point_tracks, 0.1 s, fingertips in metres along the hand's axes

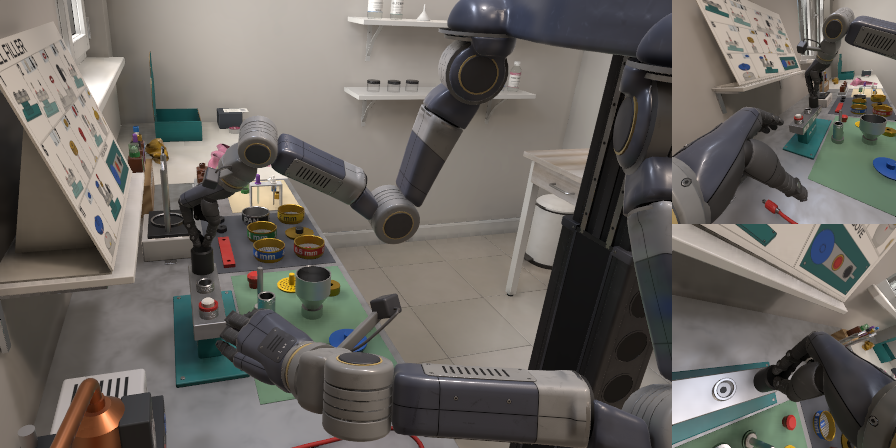R -255 30 1002, -6 90 43, -93 -21 31, 0, tips 15 36 124, 24 51 126, 6 51 126, -10 41 66, -21 39 60. L -81 168 713, -10 40 91, 79 58 -17, 96, tips 15 12 123, 21 -106 124, 4 -106 125, -13 -107 122, -28 -104 102. Base. Camera 619, 5 -91 -40
0: (197.3, 179.3, 0.950)
1: (205.2, 239.8, 0.999)
2: (196.1, 237.4, 1.005)
3 thumb: (0.015, 0.036, 0.124)
4 index: (0.024, 0.051, 0.126)
5 middle: (0.006, 0.051, 0.126)
6 ring: (-0.010, 0.041, 0.066)
7 little: (-0.021, 0.039, 0.060)
10: (274.7, 327.5, 0.604)
11: (309.0, 374.8, 0.703)
12: (242.4, 321.0, 0.723)
13 thumb: (0.015, 0.012, 0.123)
14 index: (0.021, -0.106, 0.124)
15 middle: (0.004, -0.106, 0.125)
16 ring: (-0.013, -0.107, 0.122)
17 little: (-0.028, -0.104, 0.102)
base: (0.000, 0.000, 0.000)

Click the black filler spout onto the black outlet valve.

0: (197.3, 179.5, 0.950)
1: (205.1, 240.0, 0.999)
2: (196.1, 237.7, 1.005)
3 thumb: (0.015, 0.041, 0.124)
5 middle: (0.006, 0.051, 0.125)
6 ring: (-0.010, 0.041, 0.065)
10: (274.7, 327.7, 0.604)
11: (308.9, 374.9, 0.703)
12: (242.3, 321.1, 0.723)
